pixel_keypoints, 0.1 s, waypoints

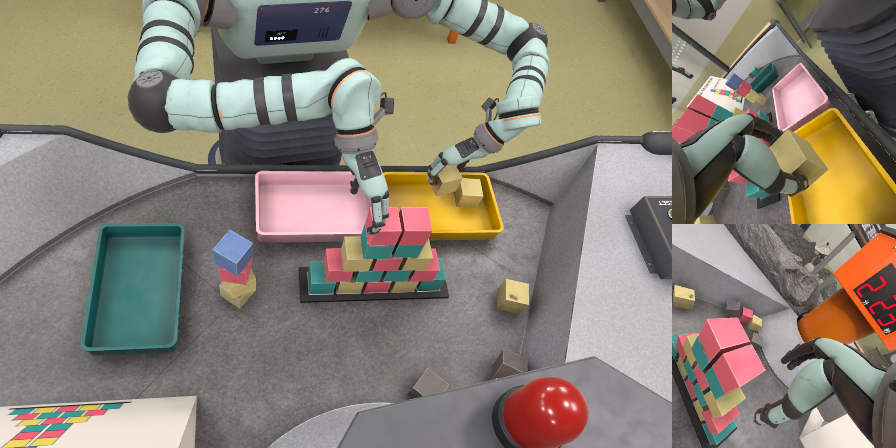R 49 -27 897, -14 54 83, 42 79 -44, 67, tips 12 -1 104, 18 79 105, 3 80 106. L 234 -105 1159, -12 52 84, 92 -25 29, 45, tips 13 -9 104, 18 -67 105, 4 -68 105. Base. Camera 1031, 13 -53 -84

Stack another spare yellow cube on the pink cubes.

R499417495471457491510510503t500500500i500500500m500501500 L627360406614412417599431411t502478496i500514498m500508499 B500500501
